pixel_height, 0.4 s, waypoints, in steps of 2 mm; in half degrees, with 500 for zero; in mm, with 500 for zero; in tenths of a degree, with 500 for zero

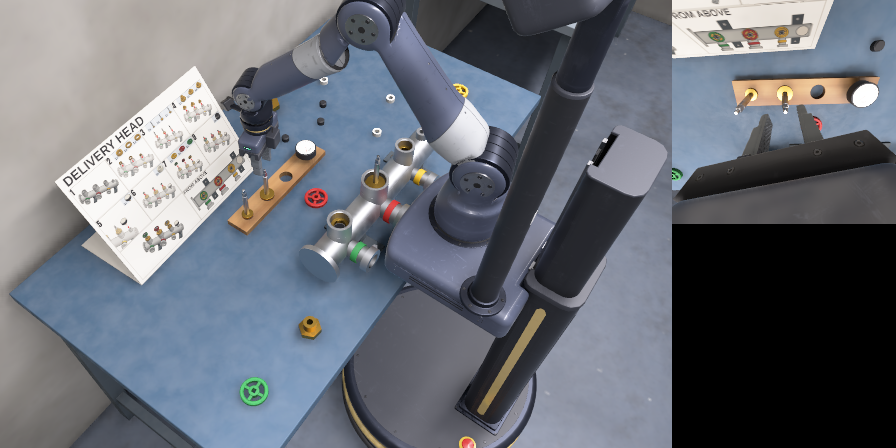R -152 1088 953, 0 100 0, 34 0 94, 38. Base. Camera 2026, 1 81 58, 100 -2 0

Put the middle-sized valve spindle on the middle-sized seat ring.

R264179438 B500500500
